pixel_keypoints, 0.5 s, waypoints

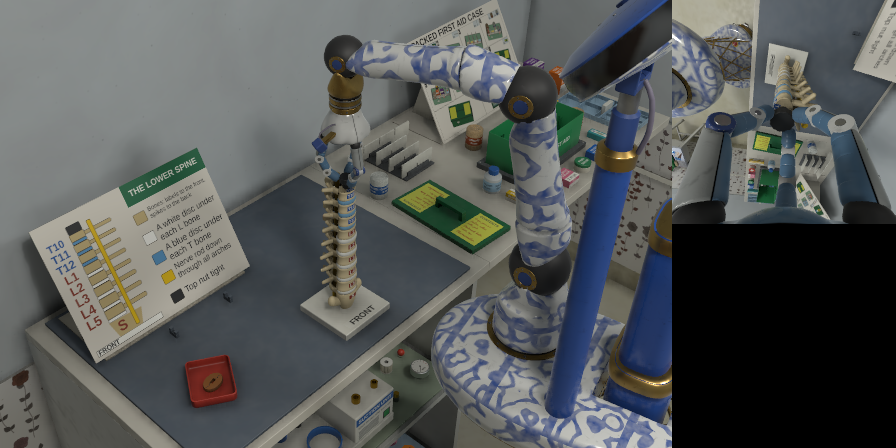R 19 -95 1657, 1 79 61, -47 -53 70, 25, tips 0 -22 146, 15 11 146, -14 15 146. Base. Camera 2102, -1 -79 -61

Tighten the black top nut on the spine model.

R509345500505430504514420496t500506498i497498498m501486497 B500500500
